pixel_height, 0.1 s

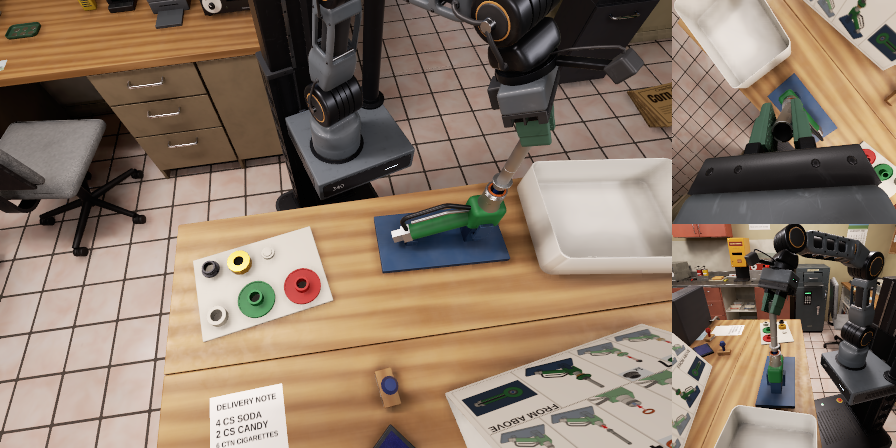R 274 398 369, 45 87 -22, -43 0 -90, 20. Base. Camera 741, -4 87 49, 100 5 0

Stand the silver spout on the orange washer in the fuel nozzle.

R533134332500500500491 B500500500
